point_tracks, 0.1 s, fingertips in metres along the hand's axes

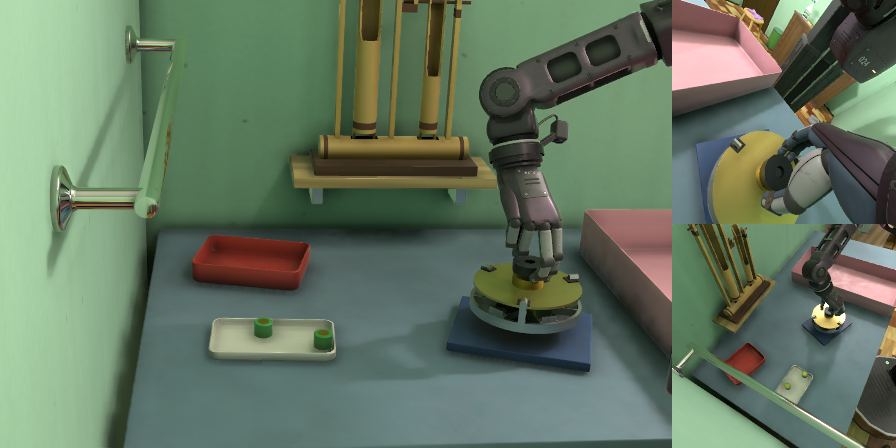R 236 46 1219, -8 88 48, 31 48 -82, 45, tips 12 10 105, 20 68 105, 5 68 105, -9 34 50, -18 34 46. Base. Camera 1373, 4 -93 -36
0: (546.7, 172.1, 1.162)
1: (516.3, 247.5, 1.246)
2: (541.5, 274.6, 1.193)
3 thumb: (0.012, 0.010, 0.105)
4 index: (0.020, 0.068, 0.105)
5 middle: (0.005, 0.068, 0.105)
6 ring: (-0.009, 0.034, 0.050)
7 little: (-0.018, 0.034, 0.046)
base: (0.000, 0.000, 0.000)

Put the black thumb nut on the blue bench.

0: (539.6, 172.2, 1.162)
1: (529.4, 247.9, 1.248)
2: (528.1, 274.8, 1.192)
6 ring: (-0.009, 0.034, 0.052)
7 little: (-0.018, 0.034, 0.049)
